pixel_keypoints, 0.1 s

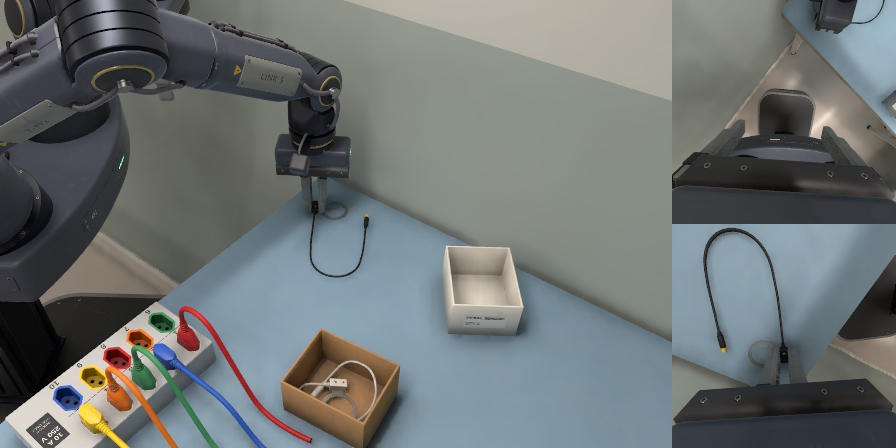R -34 -34 1009, 1 74 68, -100 -5 7, 11. L -244 -231 936, 1 74 67, -4 67 -74, 110. Camera 670, -1 -74 -67

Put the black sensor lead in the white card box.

R471367477485454485473453485 L324156500329305500349242500
